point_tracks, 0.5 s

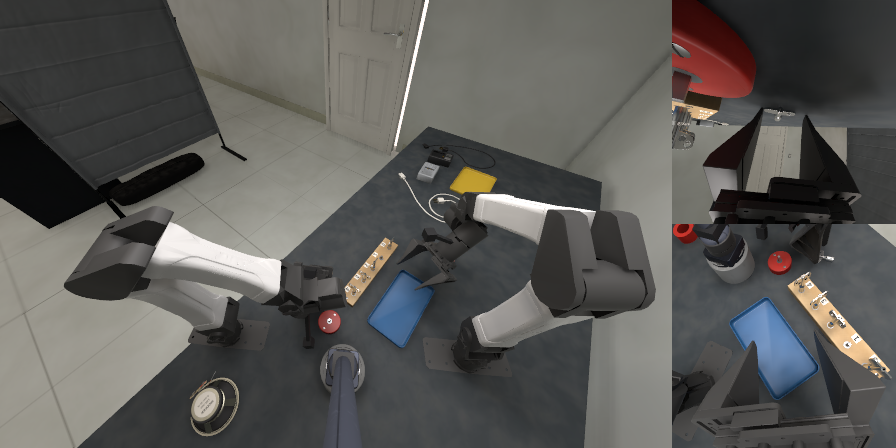R 186 127 581, -64 67 38, -43 -72 54, 75. L -63 191 659, 9 -9 99, -99 -12 8, 52. Camera 641, 0 -65 -76
0: (447.5, 243.0, 0.535)
1: (420.1, 289.3, 0.555)
2: (397.6, 257.9, 0.606)
10: (303.7, 308.4, 0.540)
11: (301.1, 287.4, 0.662)
12: (325.5, 291.1, 0.656)

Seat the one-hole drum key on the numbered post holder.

0: (447.4, 243.0, 0.535)
1: (420.1, 289.4, 0.555)
2: (397.6, 258.0, 0.607)
10: (303.4, 310.0, 0.541)
11: (301.4, 287.6, 0.663)
12: (325.7, 291.4, 0.657)
